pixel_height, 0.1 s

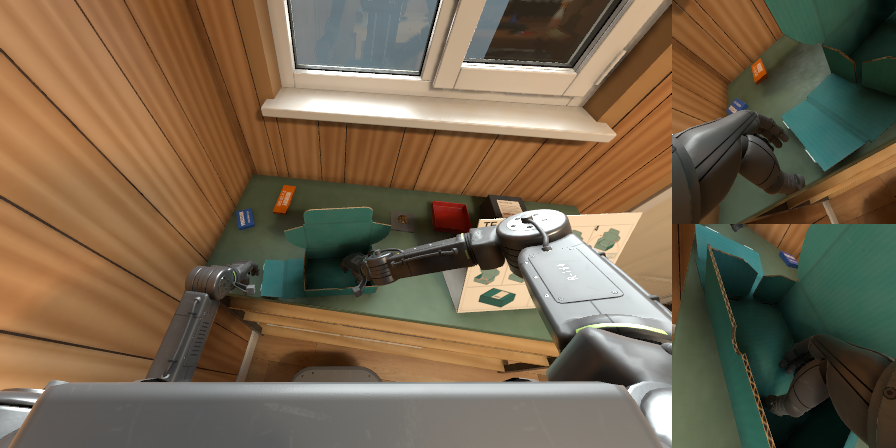R 51 704 308, 3 100 -5, -62 6 78, 39, tips 12 14 104, 18 66 105, 4 65 105, -10 65 102, -23 67 92. L -252 670 272, 5 99 -11, -5 -11 -99, 47, tips 12 -10 104, 18 -70 105, 4 -69 106, -10 -69 102, -23 -71 92. Base. Head 0 54. Camera 720, 0 81 59, 100 0 0

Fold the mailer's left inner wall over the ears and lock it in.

R351276006497500498505t500500500i500504501m500506502l500500500 L252281043500500499501t500500500i500500500m500500500r500500500 E500500
